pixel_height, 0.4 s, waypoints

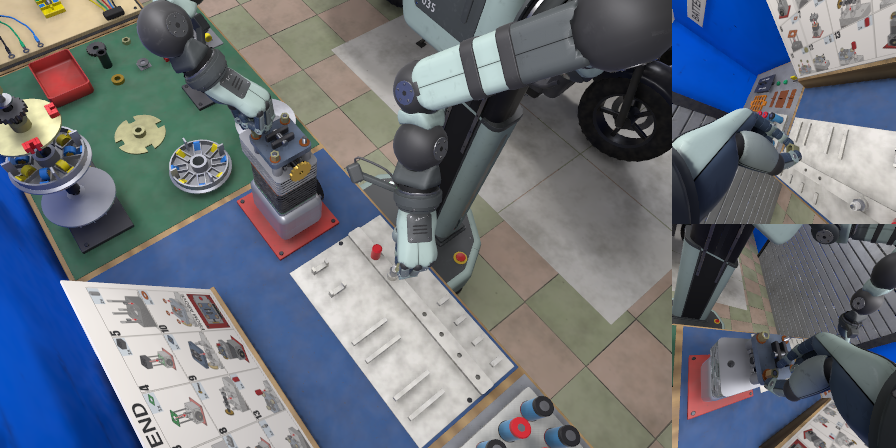R -111 612 517, 1 100 0, 97 -1 -24, 10, tips 13 23 105, 13 56 105, 5 36 62, -9 34 55. L 125 668 294, 0 100 0, -9 0 100, 3, tips 14 -28 104, 13 -49 105, 6 -38 53, -9 -36 47. Base. Camera 880, 3 88 48, 100 -4 0

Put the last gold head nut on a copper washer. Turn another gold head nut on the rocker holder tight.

R254126268500403500501t500500500i500500500m500500500r500500500 L400266213500500500497t501489496i502511496m500501500r500500500
